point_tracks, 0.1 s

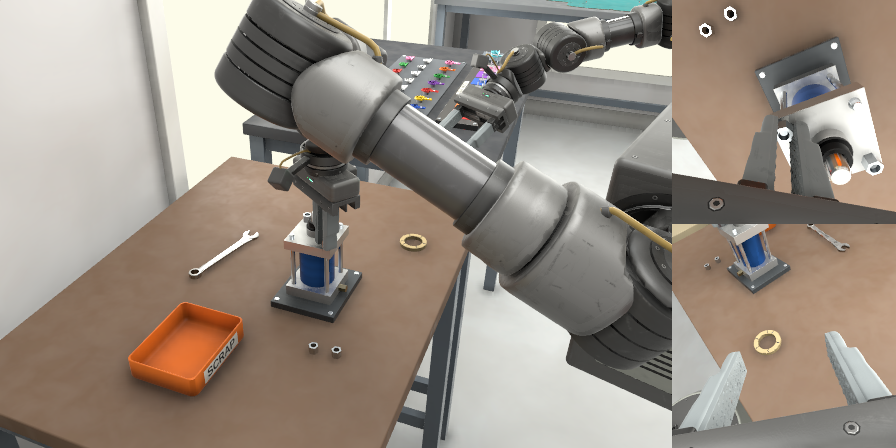R 219 -154 1204, -69 70 -18, -60 -42 68, 66. L -15 22 967, 0 85 52, -54 -44 72, 12. Base. Camera 658, 0 -85 -53
0: (492.6, 98.8, 1.225)
1: (468.0, 149.0, 1.175)
2: (435.1, 133.7, 1.234)
10: (324.3, 166.0, 0.904)
11: (319.5, 232.5, 0.979)
12: (330.6, 242.3, 0.956)
base: (0.000, 0.000, 0.000)

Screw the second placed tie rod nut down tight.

0: (492.6, 98.6, 1.225)
1: (468.0, 148.9, 1.175)
2: (435.0, 133.6, 1.234)
10: (324.3, 166.0, 0.904)
11: (325.0, 233.7, 0.976)
12: (325.0, 240.9, 0.959)
